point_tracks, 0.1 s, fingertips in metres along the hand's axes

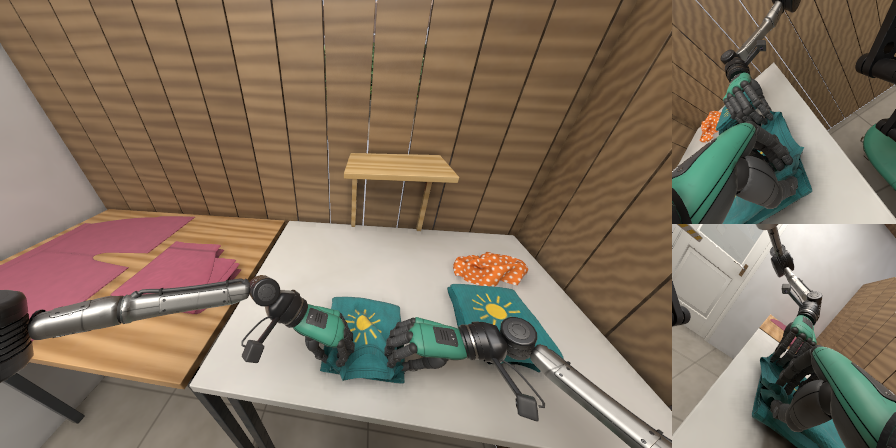R 130 291 468, -52 68 52, -84 -51 -17, 14, tips 15 31 124, 21 61 126, 4 61 125, -13 59 122, -28 63 109. L -7 292 486, 15 85 51, -98 5 21, 15, tips 15 -31 124, 21 -61 125, 4 -61 125, -12 -61 121, -28 -63 110. Base. Camera 1344, -1 -84 -54
0: (440.9, 338.2, 0.406)
1: (403.6, 365.4, 0.471)
2: (390.5, 358.7, 0.465)
3 thumb: (0.015, 0.031, 0.124)
4 index: (0.021, 0.061, 0.126)
5 middle: (0.004, 0.061, 0.125)
6 ring: (-0.013, 0.059, 0.122)
7 little: (-0.028, 0.063, 0.109)
10: (321.7, 322.9, 0.425)
11: (323.9, 356.8, 0.490)
12: (339.7, 358.0, 0.482)
13 thumb: (0.015, -0.031, 0.124)
14 index: (0.021, -0.061, 0.125)
15 middle: (0.004, -0.061, 0.125)
16 ring: (-0.012, -0.061, 0.121)
17 little: (-0.028, -0.063, 0.110)
base: (0.000, 0.000, 0.000)

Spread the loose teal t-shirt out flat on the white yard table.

0: (440.9, 338.2, 0.406)
1: (402.1, 364.6, 0.470)
2: (392.1, 359.6, 0.466)
3 thumb: (0.015, 0.035, 0.124)
4 index: (0.021, 0.055, 0.126)
5 middle: (0.004, 0.056, 0.125)
6 ring: (-0.013, 0.053, 0.122)
7 little: (-0.028, 0.058, 0.109)
10: (321.7, 322.9, 0.425)
11: (325.5, 356.9, 0.489)
12: (338.0, 357.8, 0.483)
13 thumb: (0.015, -0.035, 0.124)
14 index: (0.021, -0.056, 0.125)
15 middle: (0.004, -0.056, 0.125)
16 ring: (-0.012, -0.056, 0.122)
17 little: (-0.027, -0.057, 0.109)
